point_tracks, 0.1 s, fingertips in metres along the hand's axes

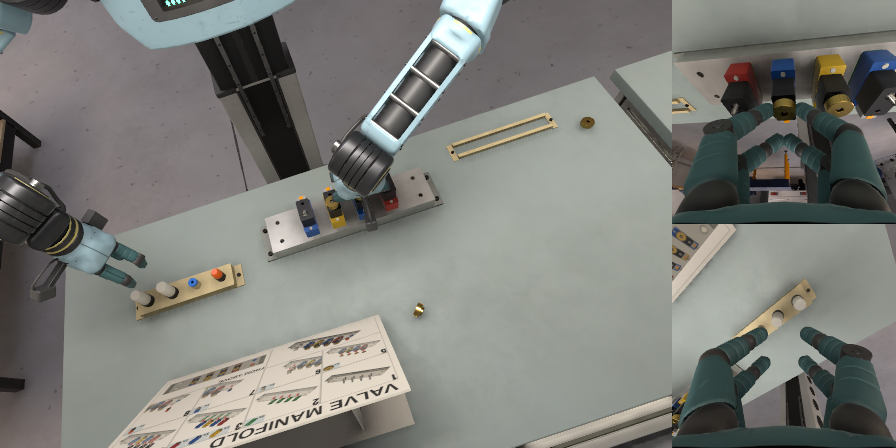R -367 77 684, 14 43 89, -93 -26 27, 33, tips 18 -24 131, 19 25 131, -19 25 131, -19 -24 131. L 42 -76 751, 4 2 100, -97 23 4, 19, tips 20 18 130, 19 -17 131, -19 -7 127, -19 7 127. Base. Camera 763, -14 -43 -89
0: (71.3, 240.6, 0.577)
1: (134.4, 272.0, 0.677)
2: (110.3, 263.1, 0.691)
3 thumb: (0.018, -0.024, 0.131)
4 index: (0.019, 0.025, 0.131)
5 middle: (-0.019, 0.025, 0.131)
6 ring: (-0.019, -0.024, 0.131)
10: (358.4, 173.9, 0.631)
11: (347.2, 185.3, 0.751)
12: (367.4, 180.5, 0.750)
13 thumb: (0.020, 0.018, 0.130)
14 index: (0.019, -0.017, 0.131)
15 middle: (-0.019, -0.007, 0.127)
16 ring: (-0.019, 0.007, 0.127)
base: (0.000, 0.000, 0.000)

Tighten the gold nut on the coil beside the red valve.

0: (70.8, 240.0, 0.577)
1: (133.9, 271.6, 0.677)
2: (109.8, 262.7, 0.691)
4 index: (0.019, 0.024, 0.131)
10: (342.8, 172.3, 0.637)
11: (355.3, 179.5, 0.754)
12: (366.9, 183.1, 0.747)
13 thumb: (0.019, 0.008, 0.127)
14 index: (0.019, -0.004, 0.125)
15 middle: (-0.019, -0.004, 0.126)
16 ring: (-0.019, 0.004, 0.126)
